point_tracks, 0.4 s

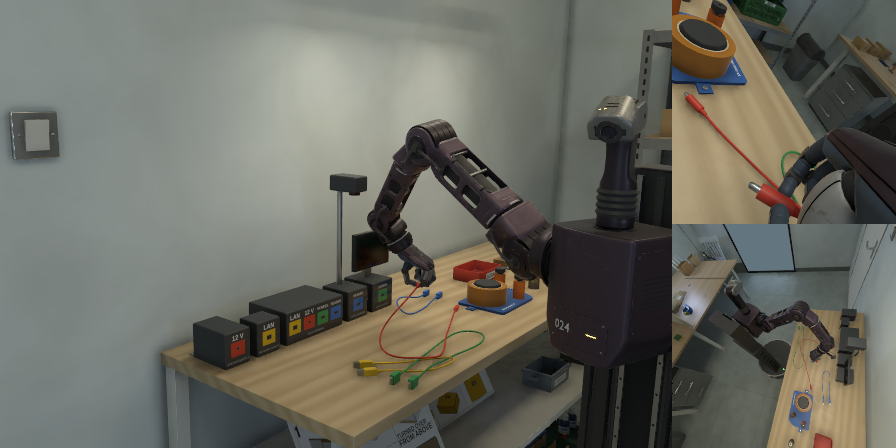R 204 158 1637, -5 96 28, 99 9 -14, 1, tips 15 29 90, 16 47 92, 5 38 53, -8 34 48, -18 35 43. Base. Camera 574, 1 -98 -20
0: (421.5, 241.0, 1.603)
1: (413.2, 286.6, 1.638)
2: (421.8, 287.5, 1.635)
3: (0.015, 0.029, 0.090)
4: (0.016, 0.047, 0.092)
5: (0.005, 0.038, 0.053)
6: (-0.008, 0.034, 0.048)
7: (-0.018, 0.035, 0.043)
base: (0.000, 0.000, 0.000)

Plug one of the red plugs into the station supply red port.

0: (406.9, 250.4, 1.518)
1: (391.8, 299.2, 1.537)
2: (400.4, 300.9, 1.538)
3: (0.016, 0.039, 0.085)
4: (0.017, 0.038, 0.086)
5: (0.005, 0.037, 0.053)
6: (-0.008, 0.035, 0.047)
